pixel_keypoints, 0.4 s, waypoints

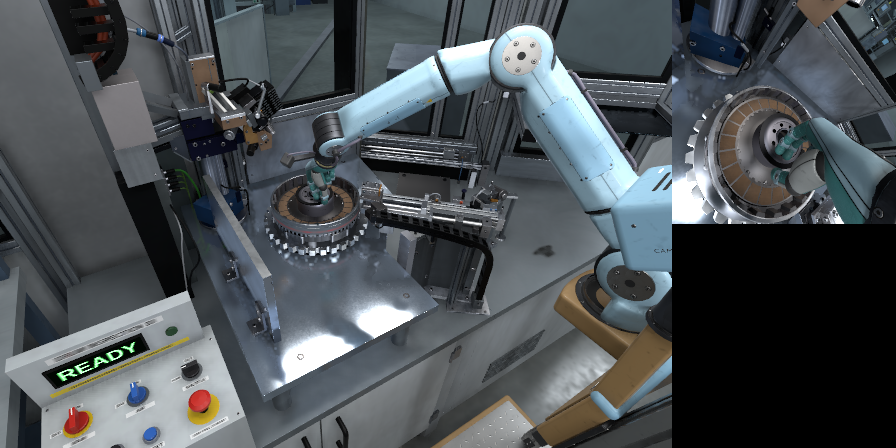R -39 -73 1039, 15 81 56, -40 -47 78, 19, tips 15 30 124, 24 64 125, 7 63 125, -10 40 65, -21 39 59. Camera 727, 0 -77 -64

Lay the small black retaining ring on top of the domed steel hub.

R477389490488458484481446497t500491500i500509500m500510500r500500501l500500500
